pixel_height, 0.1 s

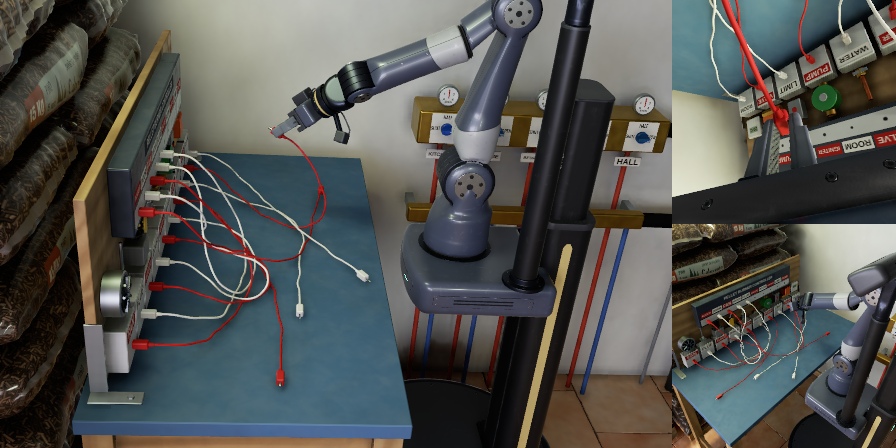R -80 646 1637, -70 63 33, -40 3 -92, 13. Base. Camera 900, 3 47 88, 100 -6 0

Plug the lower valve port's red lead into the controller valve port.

R258129259495489491487 B500500500
